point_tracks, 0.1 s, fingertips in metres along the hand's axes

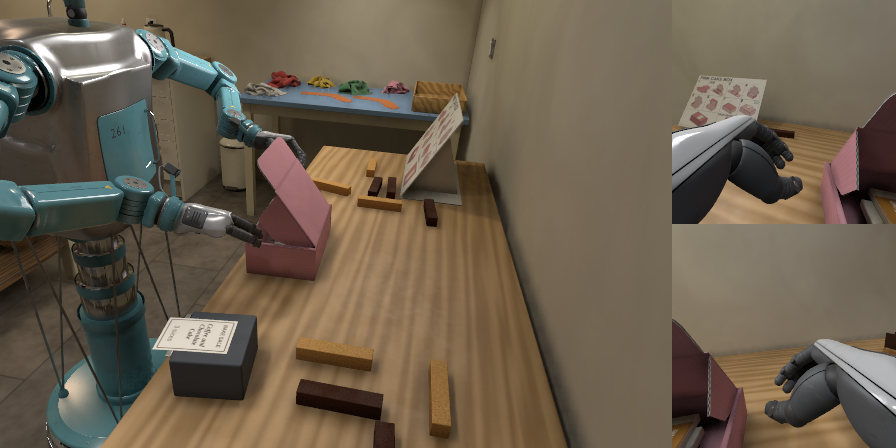R -169 24 885, 56 35 75, 77 11 -63, 23, tips 16 27 125, 21 66 125, 4 65 125. L -118 -151 1232, 40 87 -27, -90 34 -26, 23, tips 15 -28 124, 21 -66 126, 4 -66 125. Base. Camera 576, 5 -89 -46
0: (200.3, 212.5, 0.795)
1: (241.2, 233.9, 0.899)
2: (255.7, 236.8, 0.872)
3 thumb: (0.016, 0.027, 0.125)
4 index: (0.021, 0.066, 0.125)
5 middle: (0.004, 0.065, 0.125)
10: (275.0, 131.2, 1.265)
11: (283.9, 169.9, 1.227)
12: (298.7, 165.1, 1.238)
13 thumb: (0.015, -0.028, 0.124)
14 index: (0.021, -0.066, 0.126)
15 middle: (0.004, -0.066, 0.125)
base: (0.000, 0.000, 0.000)

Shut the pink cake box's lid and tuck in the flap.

0: (207.9, 203.3, 0.791)
1: (245.5, 230.9, 0.891)
2: (258.2, 231.7, 0.872)
3 thumb: (0.015, 0.033, 0.125)
4 index: (0.021, 0.061, 0.125)
5 middle: (0.004, 0.061, 0.125)
10: (282.2, 131.4, 1.264)
11: (284.6, 171.7, 1.225)
12: (304.1, 167.1, 1.237)
13 thumb: (0.015, -0.019, 0.124)
14 index: (0.021, -0.074, 0.126)
15 middle: (0.004, -0.074, 0.126)
